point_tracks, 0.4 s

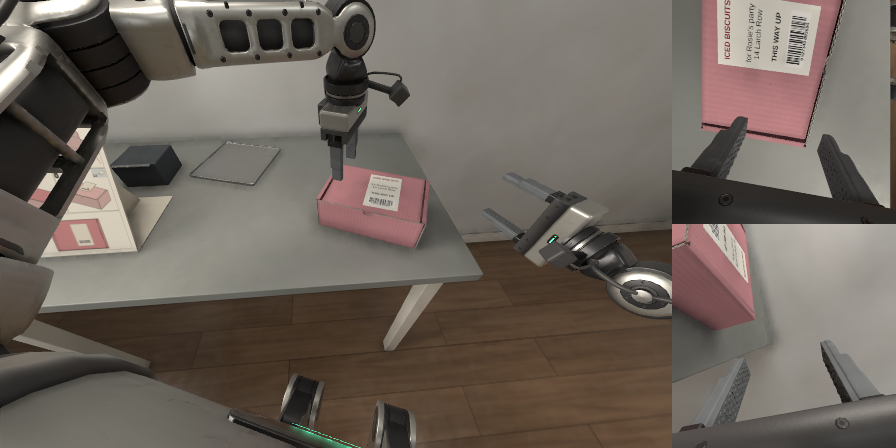R 307 -49 419, -42 -63 66, 3 -73 -68, 70. L 18 -125 457, 2 65 76, -36 71 -60, 70. Base. Head 15 48. Camera 417, 0 -67 -74
0: (570.7, 240.0, 0.340)
1: (487.6, 214.9, 0.449)
2: (513.2, 175.4, 0.388)
10: (344.7, 98.4, 0.366)
11: (335.7, 174.4, 0.429)
12: (350.7, 150.3, 0.484)
base: (0.000, 0.000, 0.000)
head: (0.258, 0.830)

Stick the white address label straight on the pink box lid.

0: (570.4, 240.3, 0.340)
1: (487.5, 215.1, 0.450)
2: (513.0, 175.7, 0.388)
10: (291.2, 84.2, 0.373)
11: (290.1, 161.0, 0.437)
12: (309.9, 138.8, 0.491)
